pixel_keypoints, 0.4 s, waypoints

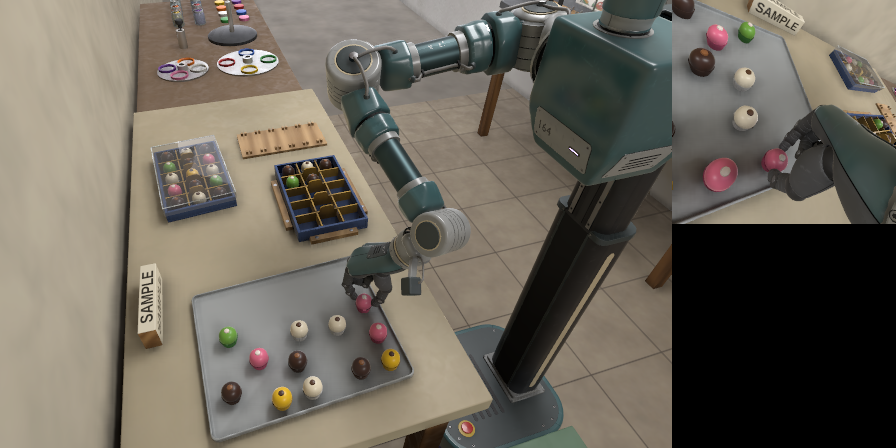R 53 138 842, -3 73 68, -94 -26 24, 14, tips 15 26 124, 15 66 125, 6 44 71, -9 40 63, -21 39 56. Base. Camera 1559, 0 -73 -68

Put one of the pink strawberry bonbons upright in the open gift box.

R532502466532577472521572468t501508498i501493498m500500496r500500496l500501498 B500499500
